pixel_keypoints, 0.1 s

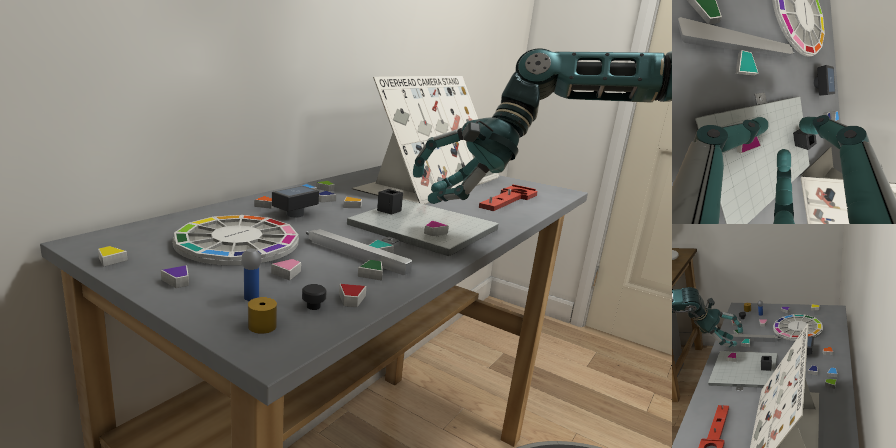R 167 -69 892, -71 53 46, -8 -71 70, 43, tips 0 -30 153, 26 15 153, -26 15 153. Base. Camera 317, 5 -95 -32

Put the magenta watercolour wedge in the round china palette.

R653378513601461497589427496t500500500i500500500m500500500
